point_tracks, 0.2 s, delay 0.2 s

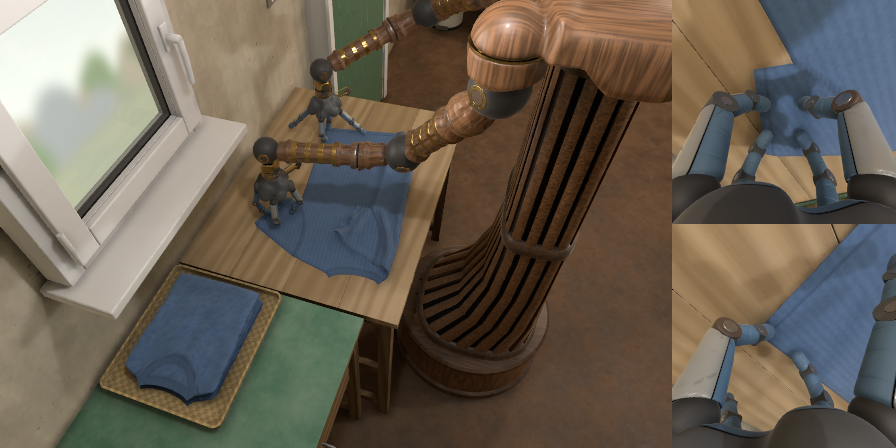R -36 -360 2030, 6 63 77, -21 76 -61, 44, tips 0 -32 178, 146 0 157, 0 31 178, -144 0 159. L -195 -45 1782, 6 63 77, 100 -2 -6, 60, tips 0 40 179, 40 0 179, 0 -39 179, -40 0 179. Base. Camera 2135, -6 -63 -77
0: (323.7, 106.6, 1.938)
1: (327.7, 125.9, 2.050)
2: (324.1, 136.6, 2.011)
3: (0.000, -0.032, 0.178)
4: (0.146, 0.000, 0.157)
5: (0.000, 0.031, 0.178)
6: (-0.144, 0.000, 0.159)
10: (273.3, 186.0, 1.689)
11: (289.9, 209.6, 1.780)
12: (267.0, 210.1, 1.784)
13: (0.000, 0.040, 0.179)
14: (0.040, 0.000, 0.179)
15: (0.000, -0.039, 0.179)
16: (-0.040, 0.000, 0.179)
base: (0.000, 0.000, 0.000)

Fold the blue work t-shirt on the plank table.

0: (323.7, 107.1, 1.939)
1: (327.6, 126.7, 2.050)
2: (324.2, 136.8, 2.013)
3: (0.000, -0.029, 0.179)
5: (0.000, 0.029, 0.179)
6: (-0.146, 0.000, 0.158)
10: (273.4, 186.5, 1.690)
11: (289.2, 210.1, 1.781)
12: (267.9, 210.6, 1.785)
13: (0.000, 0.036, 0.179)
14: (0.036, 0.000, 0.179)
15: (0.000, -0.036, 0.179)
16: (-0.036, -0.001, 0.179)
